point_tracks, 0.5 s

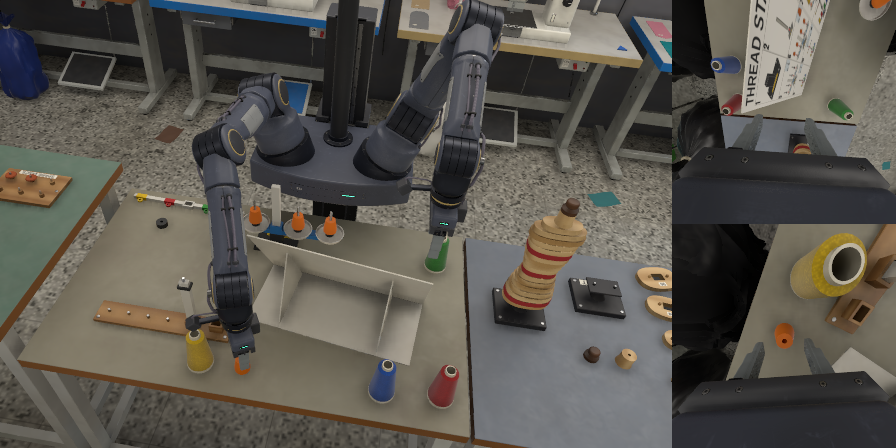R -214 288 1160, -6 71 70, -37 -67 65, 57. L 209 36 1101, -6 71 70, 15 -69 71, 60. Base. Camera 1099, 6 -71 -70
0: (235.8, 320.3, 1.076)
1: (244.0, 365.7, 1.135)
2: (235.6, 337.3, 1.185)
10: (444.6, 198.2, 1.017)
11: (433.1, 227.1, 1.130)
12: (432.7, 253.8, 1.073)
base: (0.000, 0.000, 0.000)

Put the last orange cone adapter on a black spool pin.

0: (236.1, 324.4, 1.088)
1: (244.2, 369.2, 1.147)
2: (235.8, 341.0, 1.197)
